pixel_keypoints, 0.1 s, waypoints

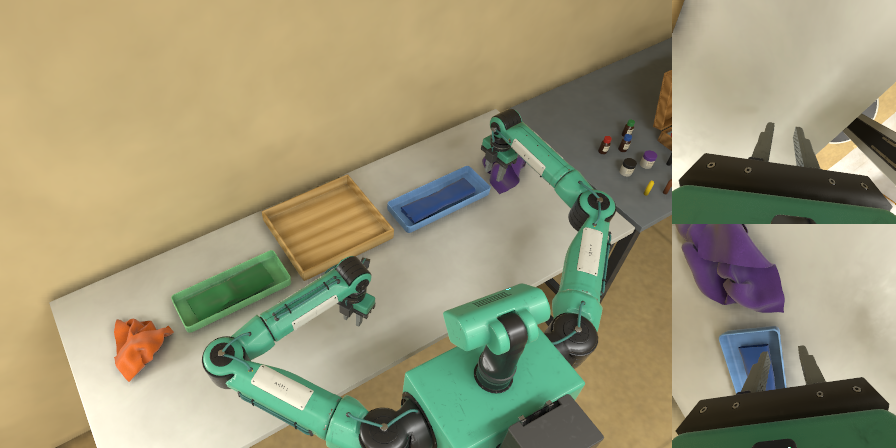R 512 -166 2002, 3 64 77, 56 62 -54, 42. L 47 259 1705, 2 64 77, 85 40 -35, 29. Base. Camera 1566, -2 -64 -77

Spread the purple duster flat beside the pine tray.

R663381506653415505662429506 L516603500523645500508633500 B500500500
